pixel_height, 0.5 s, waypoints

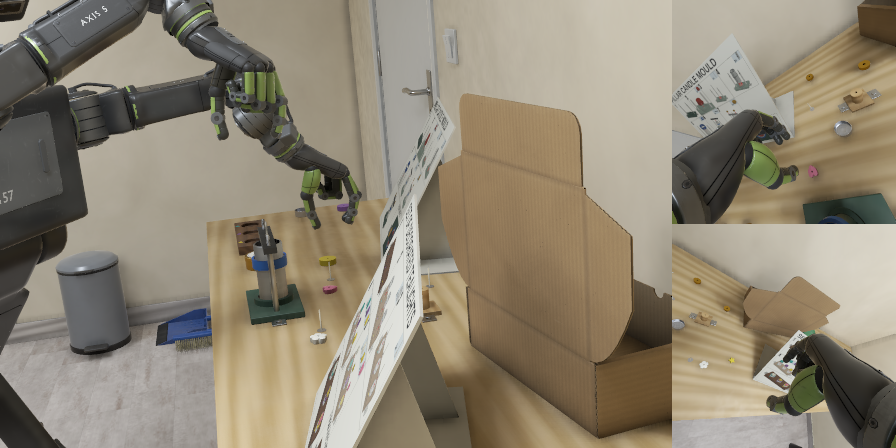R -133 174 1202, -5 99 -9, 97 3 -23, 39, tips 15 10 125, 15 83 125, 6 44 74, -10 41 66, -22 39 59. L -47 389 1523, 0 100 0, -94 0 -35, 42, tips 14 -19 125, 24 -76 126, 7 -75 125, -10 -40 66, -22 -40 59. Base. Camera 525, -3 25 97, 99 10 0

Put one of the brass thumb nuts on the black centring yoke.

R249127351500500500501t500500500i500500500m500500500r500500500l500500499 L331217135t500500500i500500500m500500500r500500500l500500500 B502585336
